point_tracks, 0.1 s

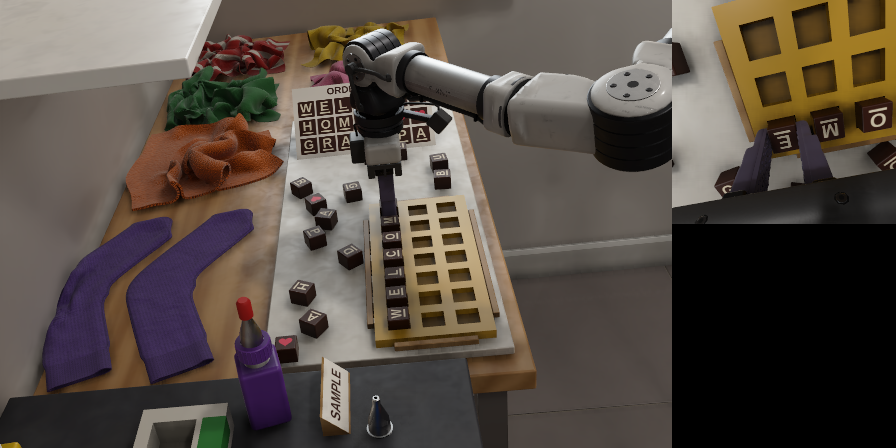R 77 -32 1203, 12 84 53, -1 54 -84, 25. Camera 671, -12 -83 -54
0: (379.7, 128.0, 1.139)
1: (386.5, 193.5, 1.222)
2: (388.0, 209.4, 1.183)

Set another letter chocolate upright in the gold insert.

0: (379.9, 130.0, 1.140)
1: (386.7, 195.8, 1.222)
2: (388.1, 210.7, 1.186)
